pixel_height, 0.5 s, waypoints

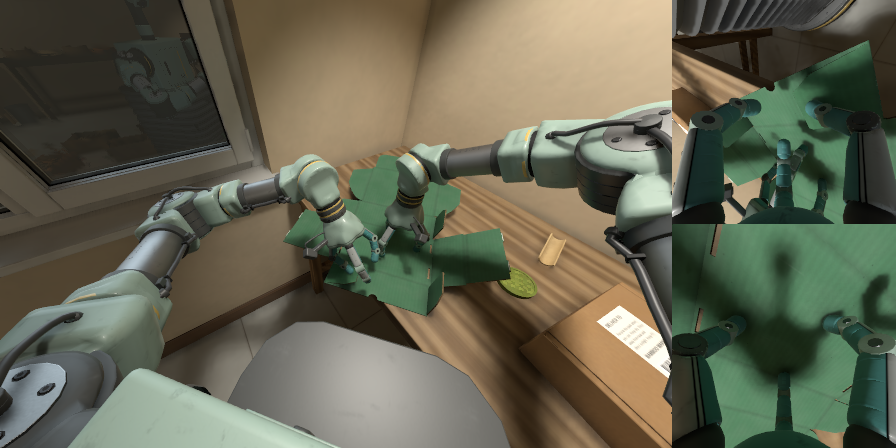R 169 478 413, -1 100 0, -94 -1 34, 96, tips 0 -56 147, 49 28 146, -48 28 146. L 63 445 306, 45 84 -30, -81 52 25, 59, tips 0 36 146, 33 -19 146, -33 -19 147. Base. Camera 495, 0 70 71, 100 0 0

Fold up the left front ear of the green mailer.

R395243011500500499501t500499500i499501501m499501501 L362269043500500501501t500503500i500500500m500500500 B500500500
